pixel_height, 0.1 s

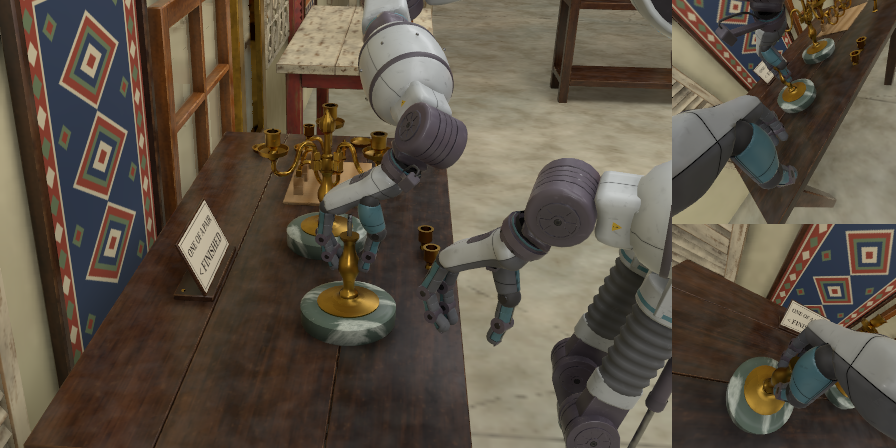R 28 624 1190, -1 100 1, -93 -1 37, 23, tips 21 34 153, 30 80 155, 6 76 154. L 193 609 973, 1 100 0, 81 0 -59, 50, tips 21 -23 153, 30 -93 155, 6 -94 154. Camera 741, 0 43 90, 100 -1 0

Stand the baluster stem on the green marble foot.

R348258117500499500499t500499500i501501500m500501500 L470322131500500500499t500500500i500500500m500501500
